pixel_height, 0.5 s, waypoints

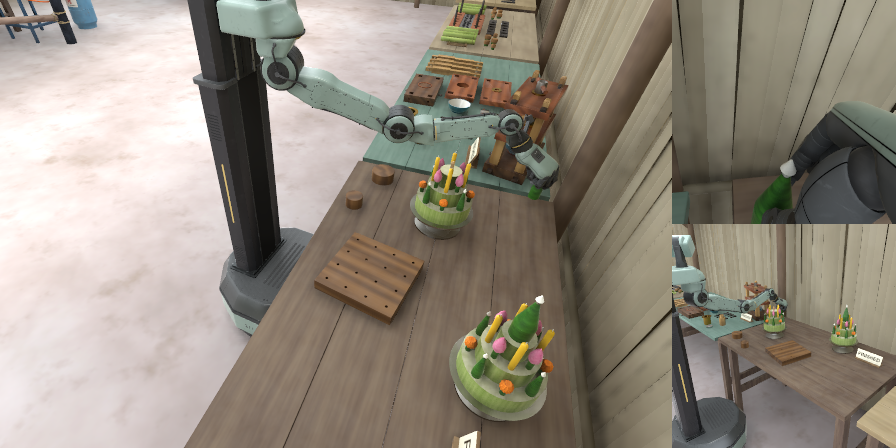R 716 757 1093, 29 93 23, 63 0 -78, 10, tips 20 37 148, 20 78 150, 8 54 76, -14 50 68. Base. Camera 847, 2 66 75, 100 -2 0

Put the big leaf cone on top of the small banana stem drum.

R544168145500500500490t501509497i501490498m500500500r500502499 B500500500
